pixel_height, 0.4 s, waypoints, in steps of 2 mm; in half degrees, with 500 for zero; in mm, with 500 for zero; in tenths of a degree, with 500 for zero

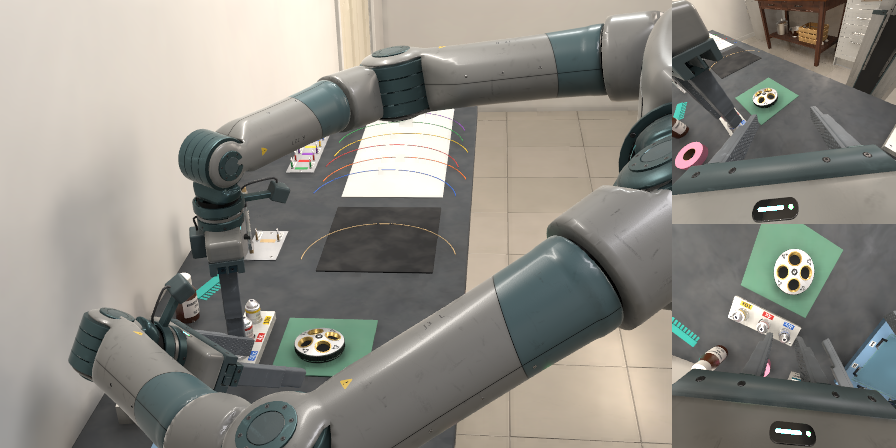R -196 733 1163, 0 100 0, 16 0 -99, 42. L -139 723 1052, 62 53 58, 68 0 -73, 97. Base. Camera 1650, -3 45 89, 100 7 0

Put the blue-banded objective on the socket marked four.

R235333450500500500495 L268361463500500500500 B500500500
